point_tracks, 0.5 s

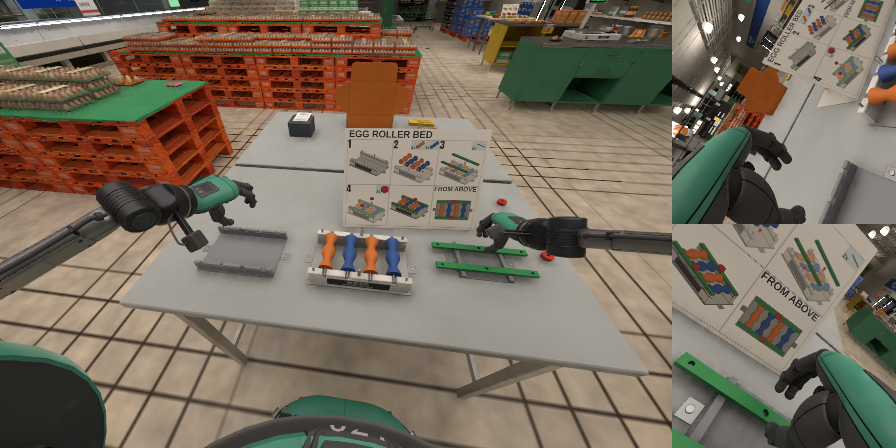R 413 48 619, 4 57 82, 11 -82 57, 34, tips 15 23 125, 24 71 125, 6 71 126, -10 40 66, -21 39 60. L -233 -30 542, -1 33 94, -61 75 -27, 49, tips 15 -15 124, 24 -78 125, 6 -79 125, -10 -41 66, -21 -39 60. Base. Camera 540, -1 -70 -72
0: (511.0, 214.0, 0.520)
1: (487.4, 248.8, 0.603)
2: (482.2, 232.1, 0.634)
3: (0.015, 0.023, 0.125)
4: (0.024, 0.071, 0.125)
5: (0.006, 0.071, 0.126)
6: (-0.010, 0.040, 0.066)
7: (-0.021, 0.039, 0.060)
10: (213.9, 186.3, 0.429)
11: (228.4, 221.0, 0.533)
12: (248.8, 200.2, 0.552)
13: (0.015, -0.015, 0.124)
14: (0.024, -0.078, 0.125)
15: (0.006, -0.079, 0.125)
16: (-0.010, -0.041, 0.066)
17: (-0.021, -0.039, 0.060)
base: (0.000, 0.000, 0.000)

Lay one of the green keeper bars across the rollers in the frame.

0: (505.7, 218.9, 0.537)
1: (482.3, 249.9, 0.624)
2: (478.8, 237.3, 0.647)
3: (0.015, 0.029, 0.123)
4: (0.024, 0.068, 0.125)
5: (0.006, 0.067, 0.125)
10: (213.9, 186.4, 0.429)
11: (228.3, 221.1, 0.533)
12: (248.9, 200.3, 0.552)
14: (0.024, -0.077, 0.125)
17: (-0.021, -0.039, 0.059)
